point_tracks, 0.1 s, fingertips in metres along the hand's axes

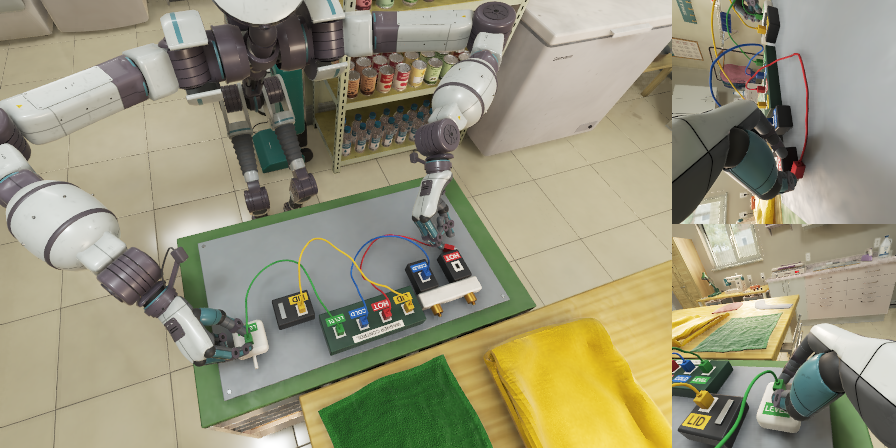R -197 243 755, 62 30 72, 27 79 -56, 2, tips 25 43 152, 25 75 155, 9 56 79. L 280 34 927, 53 78 35, 64 -63 44, 13, tips 22 -35 154, 23 -82 155, 9 -54 93. Base. Camera 840, 5 -53 -85
0: (189.3, 334.1, 0.668)
1: (240.9, 333.4, 0.761)
2: (242.2, 343.6, 0.749)
3 thumb: (0.025, 0.043, 0.152)
4 index: (0.025, 0.075, 0.155)
5 middle: (0.009, 0.056, 0.079)
10: (422.7, 198.9, 0.886)
11: (446.4, 232.0, 0.935)
12: (440.0, 240.1, 0.920)
13 thumb: (0.022, -0.035, 0.154)
14 index: (0.023, -0.082, 0.155)
15 middle: (0.009, -0.054, 0.093)
base: (0.000, 0.000, 0.000)

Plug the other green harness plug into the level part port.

0: (189.4, 334.6, 0.665)
1: (240.9, 334.0, 0.759)
2: (242.0, 343.3, 0.748)
3 thumb: (0.025, 0.042, 0.152)
4 index: (0.025, 0.074, 0.155)
10: (422.2, 203.4, 0.895)
11: (445.0, 236.6, 0.943)
12: (439.9, 243.2, 0.932)
13 thumb: (0.022, -0.041, 0.153)
14 index: (0.024, -0.077, 0.154)
15 middle: (0.009, -0.054, 0.091)
